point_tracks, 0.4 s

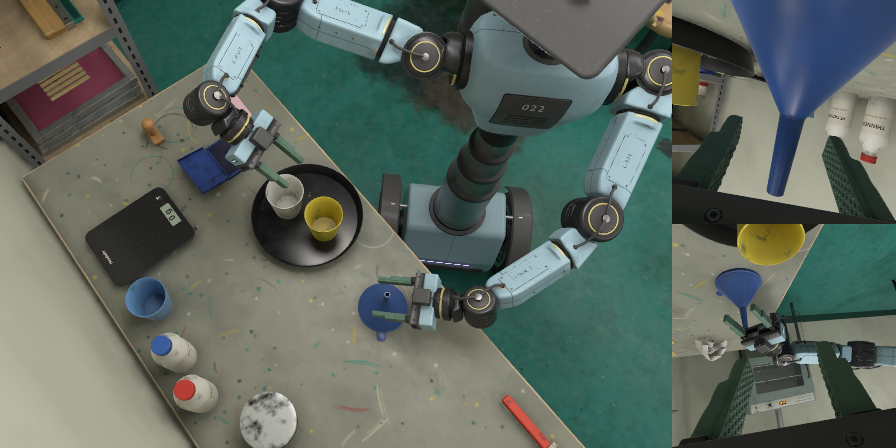R -92 -108 1144, 71 55 44, 45 -83 31, 51. L 98 158 1229, -93 -5 35, -18 92 -35, 65. Camera 1298, 0 -36 -93
0: (242.8, 132.4, 1.091)
1: (280.6, 183.8, 1.133)
2: (297.6, 155.5, 1.155)
10: (435.5, 301.9, 1.187)
11: (377.1, 315.5, 1.214)
12: (383.3, 277.5, 1.244)

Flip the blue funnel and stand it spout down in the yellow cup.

0: (242.7, 132.4, 1.091)
1: (280.5, 183.9, 1.133)
2: (297.4, 155.5, 1.155)
10: (435.4, 302.0, 1.187)
11: (378.5, 306.0, 1.222)
12: (381.6, 286.9, 1.237)
